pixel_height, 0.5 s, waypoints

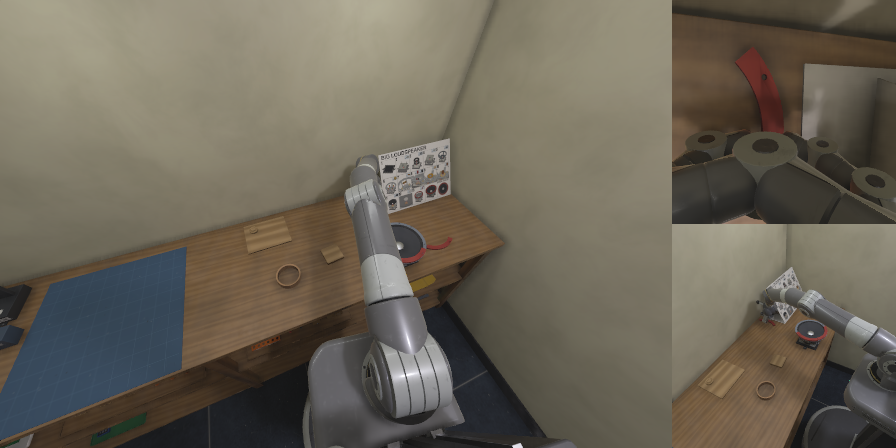R 182 825 914, 17 93 34, 90 -29 34, 12, tips 0 -31 168, 30 -52 60, 0 4 174, -30 -54 58. Base. Camera 864, 0 75 66, 100 0 0

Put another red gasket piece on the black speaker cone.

R369197026500500500498t500502500i500501498m500500500r500501498 B500500500
